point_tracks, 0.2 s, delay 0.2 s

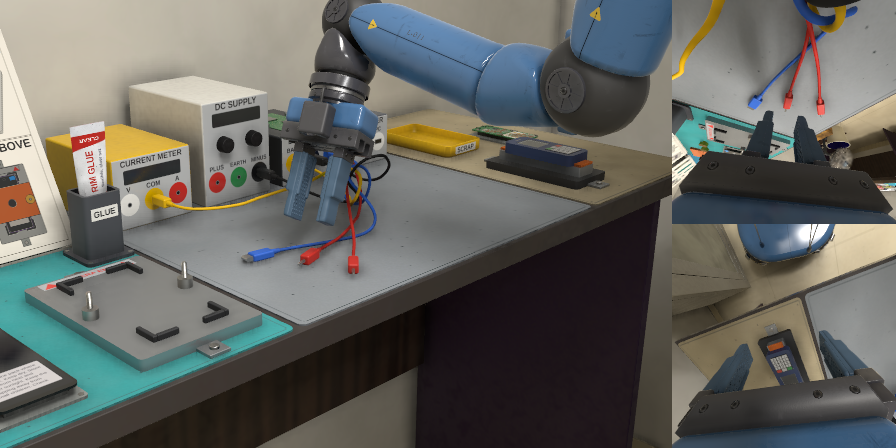R 352 -142 1297, 0 94 33, -83 19 -53, 94. L -28 -15 1070, -22 97 -10, 89 16 -43, 31. Base. Camera 400, 0 -94 -33
0: (601.8, 29.1, 1.257)
1: (621.8, 113.0, 1.327)
2: (564.5, 124.0, 1.267)
10: (333.6, 107.1, 1.082)
11: (329.8, 213.1, 1.059)
12: (290.1, 206.2, 1.081)
base: (0.000, 0.000, 0.000)

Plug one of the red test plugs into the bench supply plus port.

0: (601.9, 29.1, 1.257)
1: (621.8, 113.0, 1.327)
2: (564.5, 124.0, 1.267)
10: (334.6, 111.8, 1.083)
11: (333.2, 217.8, 1.060)
12: (292.8, 211.5, 1.081)
